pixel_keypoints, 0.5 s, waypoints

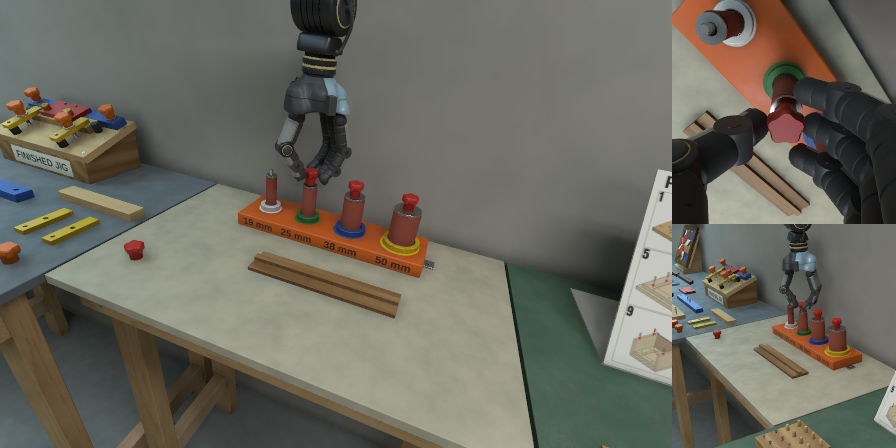R -50 -110 673, -11 86 49, 88 -15 46, 25, tips 0 -24 176, 30 16 176, 0 25 179, -30 16 176. Camera 384, 12 -86 -49

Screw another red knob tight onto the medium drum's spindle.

R479323501461413515486417487t500499500i500501500m500502500r500501500
